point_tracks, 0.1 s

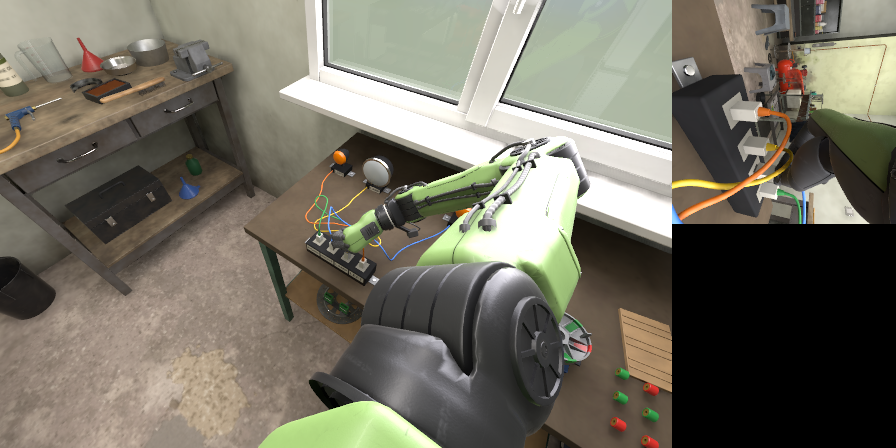R -1 45 769, -66 9 74, -56 60 -57, 0, tips 14 40 125, 17 49 125, 6 44 67, -10 41 60. Base. Head -54 50. Camera 697, 0 -65 -76
0: (368.6, 237.9, 0.680)
1: (336.9, 237.6, 0.775)
2: (332.6, 242.4, 0.764)
3: (0.014, 0.040, 0.125)
4: (0.017, 0.049, 0.125)
5: (0.006, 0.044, 0.067)
6: (-0.010, 0.041, 0.060)
base: (0.000, 0.000, 0.000)
head: (-0.951, 0.870)

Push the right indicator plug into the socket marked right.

0: (368.8, 239.5, 0.682)
1: (337.9, 238.2, 0.779)
2: (333.6, 242.9, 0.768)
3: (0.016, 0.051, 0.122)
4: (0.018, 0.040, 0.122)
5: (0.006, 0.044, 0.068)
